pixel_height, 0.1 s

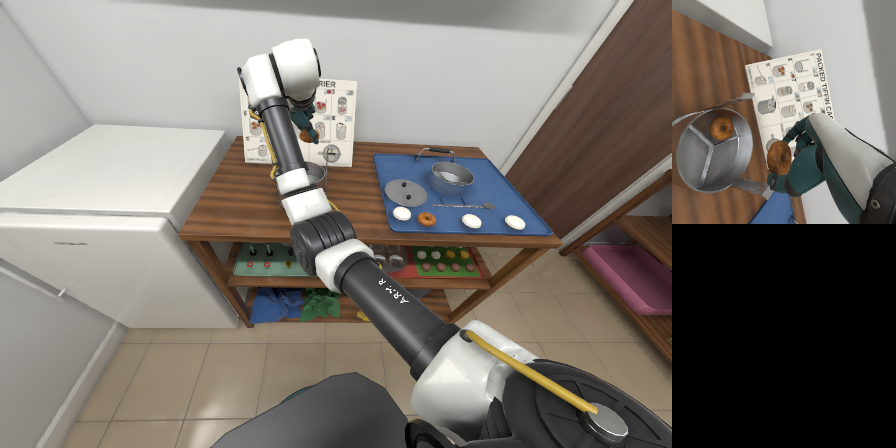R -59 288 595, 37 89 26, -57 0 82, 33, tips 15 13 124, 15 78 125, 6 43 67, -10 41 60, -21 40 54. Base. Head -25 40. Camera 507, 4 73 68, 100 -6 0

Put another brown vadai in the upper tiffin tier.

R308149171500500500485t500505500i501495499m500500500r500500500l500500500 B500500500
